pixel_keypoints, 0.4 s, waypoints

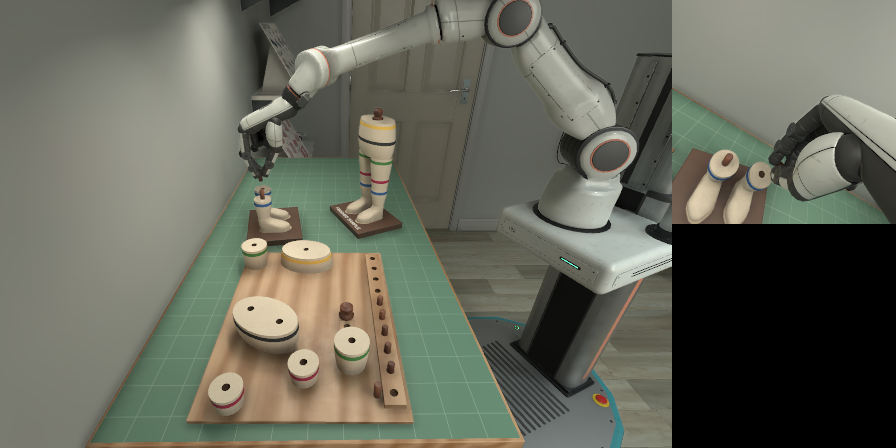R -198 -144 911, -7 86 50, -100 -9 0, 0, tips 22 59 176, 34 78 178, 8 72 176, -14 61 80, -31 60 72. Base. Camera 492, 1 -87 -50

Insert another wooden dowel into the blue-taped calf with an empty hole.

R424351498429419498422418498t500506498i498494498m500498499r500500500l501499500 B500500500
